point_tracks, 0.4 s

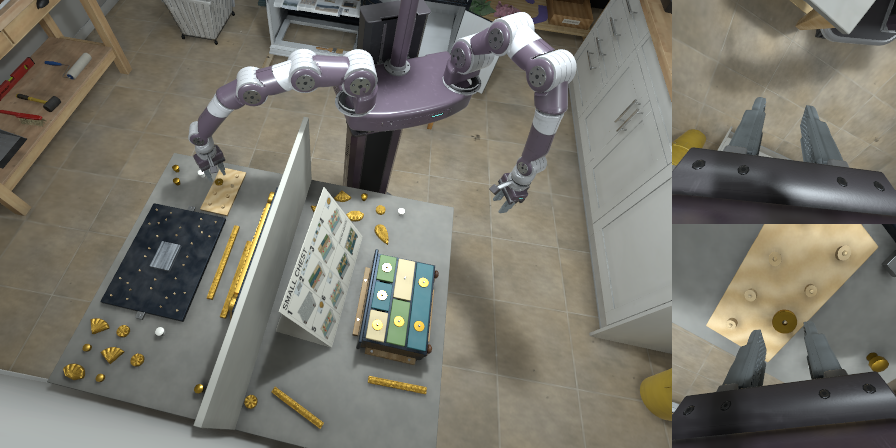R -462 -192 1450, -3 49 87, -81 50 -31, 44. L 580 -71 1323, -3 49 87, -18 -86 48, 41. Base. Camera 1255, 3 -49 -87
0: (206.7, 152.9, 1.346)
1: (222.7, 169.5, 1.460)
2: (207.6, 177.1, 1.440)
10: (515.1, 183.0, 1.219)
11: (496.5, 195.7, 1.338)
12: (503.3, 210.2, 1.309)
base: (0.000, 0.000, 0.000)

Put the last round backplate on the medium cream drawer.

0: (207.0, 154.4, 1.359)
1: (222.4, 170.7, 1.474)
2: (207.4, 178.2, 1.453)
10: (515.3, 183.1, 1.219)
11: (496.7, 195.8, 1.338)
12: (503.4, 210.3, 1.309)
